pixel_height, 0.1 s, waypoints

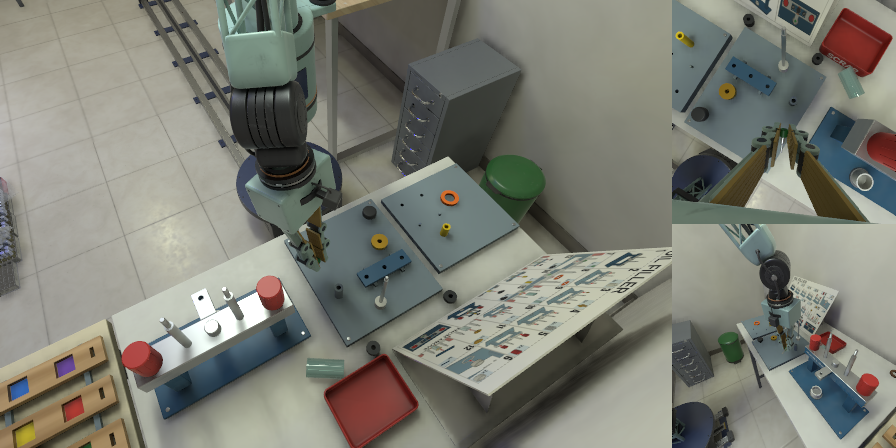R -40 685 379, 14 99 -8, -58 1 -81, 14. Base. Camera 764, 0 83 56, 100 0 0

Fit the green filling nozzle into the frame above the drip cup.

R293248112489496476494 B500500500
